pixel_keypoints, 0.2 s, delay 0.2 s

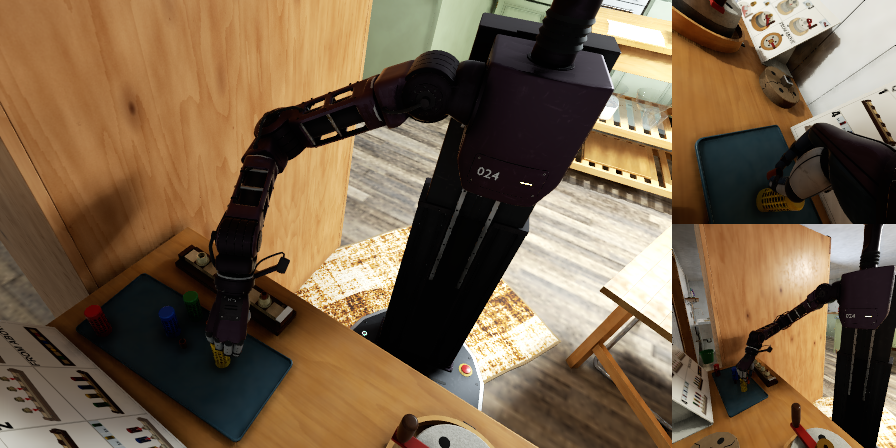R -176 217 717, -17 71 69, 1 70 -72, 2, tips 13 28 104, 14 48 106, 6 36 58, -8 34 52, -18 33 47. Base. Camera 739, 8 -72 -69

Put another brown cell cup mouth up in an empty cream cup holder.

R403542577403599565401610572t501512496i501489496m500500497r500501497l500501497
